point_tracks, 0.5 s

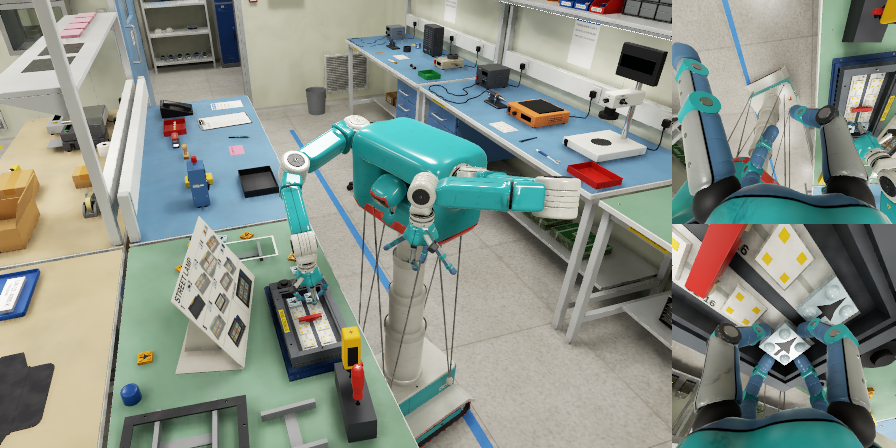R -77 228 1555, 8 80 60, -29 -56 78, 41, tips 0 -28 122, 28 0 123, 0 27 123, -25 0 122. L 214 100 1268, 3 84 53, -57 46 -68, 22, tips 0 18 123, 95 0 110, 0 -18 124, -96 0 108. Base. Camera 1071, -3 -85 -53
0: (306.6, 266.9, 1.483)
1: (313.2, 301.4, 1.531)
2: (308.5, 288.5, 1.579)
3: (0.000, -0.028, 0.122)
4: (0.028, 0.000, 0.123)
5: (0.000, 0.027, 0.123)
6: (-0.025, 0.000, 0.122)
10: (420.4, 222.6, 1.204)
11: (414.0, 265.9, 1.254)
12: (421.4, 257.6, 1.283)
13: (0.000, 0.018, 0.123)
14: (0.095, 0.000, 0.110)
15: (0.000, -0.018, 0.124)
16: (-0.096, 0.000, 0.108)
base: (0.000, 0.000, 0.000)

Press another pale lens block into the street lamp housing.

0: (309.0, 261.4, 1.486)
1: (312.4, 296.4, 1.531)
2: (309.0, 287.8, 1.568)
3: (0.000, -0.018, 0.123)
4: (0.016, 0.000, 0.123)
5: (0.000, 0.018, 0.124)
6: (-0.018, 0.000, 0.123)
10: (420.5, 222.5, 1.204)
11: (414.0, 265.8, 1.254)
12: (421.5, 257.5, 1.283)
13: (0.000, 0.017, 0.123)
14: (0.097, 0.000, 0.108)
16: (-0.096, 0.000, 0.109)
